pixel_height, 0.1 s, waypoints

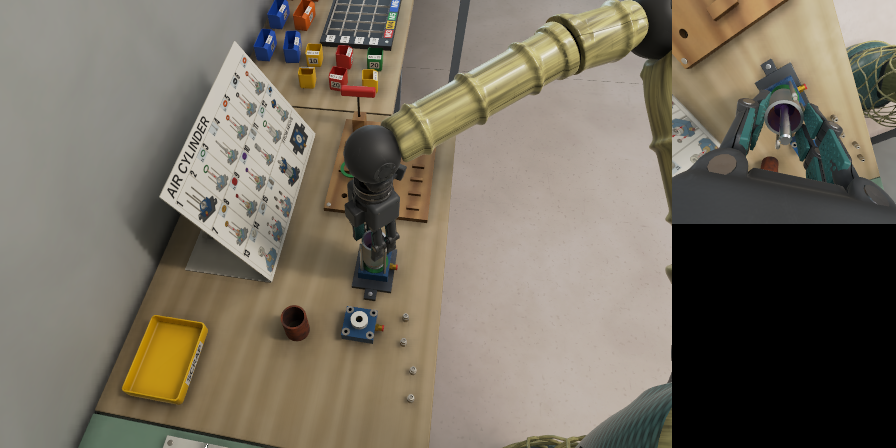R 19 803 512, 1 100 -1, 56 -1 -83, 45. Base. Camera 921, -5 83 56, 100 7 0

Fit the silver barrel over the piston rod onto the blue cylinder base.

R373241105501501501491 B500500500
